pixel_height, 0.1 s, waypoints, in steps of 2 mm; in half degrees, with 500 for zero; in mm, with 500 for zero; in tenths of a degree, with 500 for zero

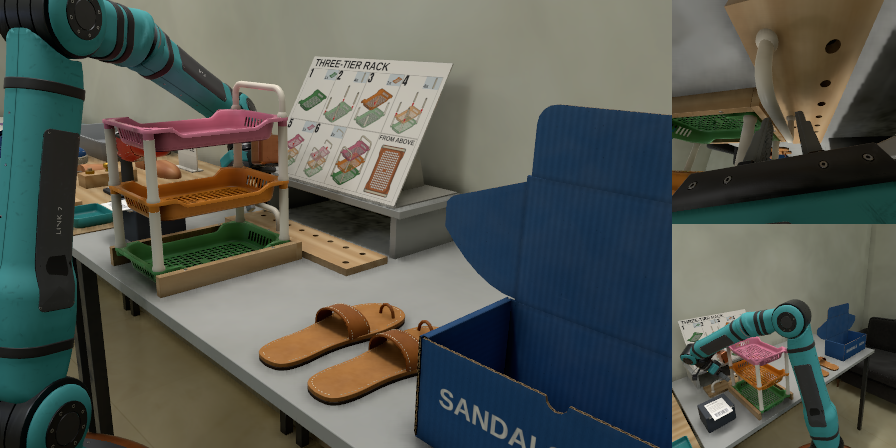R -163 354 1296, 28 80 -53, 75 16 64, 32. Base. Camera 1195, 0 29 96, 100 -1 0

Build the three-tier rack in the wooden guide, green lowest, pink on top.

R258204421500500500500 B500501500
